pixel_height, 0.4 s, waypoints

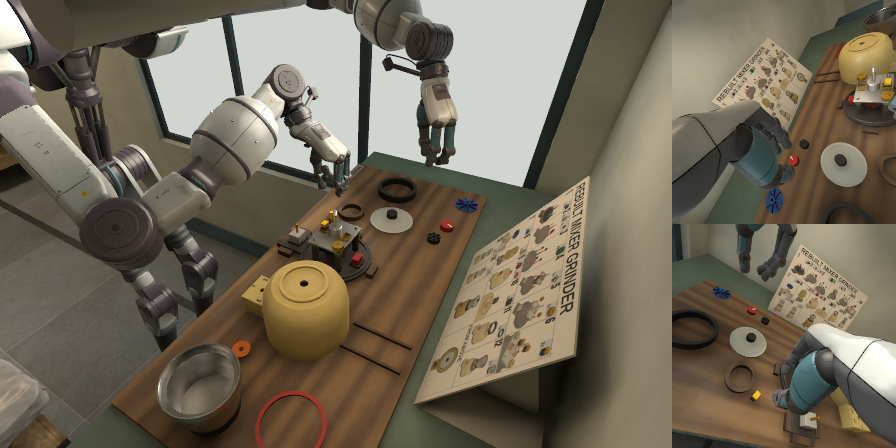R -22 500 784, 0 100 0, 77 0 -63, 17, tips 21 32 153, 23 84 155, 9 54 93. L 220 431 813, 0 100 1, -27 -1 96, 27, tips 21 -34 153, 34 -81 155, 9 -82 154. Base. Camera 629, -1 62 78, 100 2 0

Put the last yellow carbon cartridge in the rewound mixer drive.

R331194091500531499501t500500500i501500500m500500499 L429154196500500500500t500500501i500500500m500500500 B500500500
